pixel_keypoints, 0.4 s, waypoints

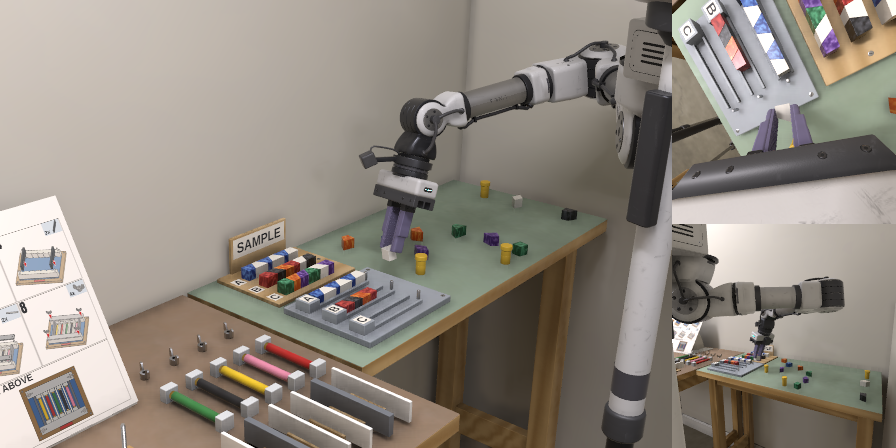R 97 34 1652, -24 97 9, -57 -21 79, 19. Base. Camera 701, 1 -93 -36

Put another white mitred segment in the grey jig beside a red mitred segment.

R560456465553564459537558454 B500501500
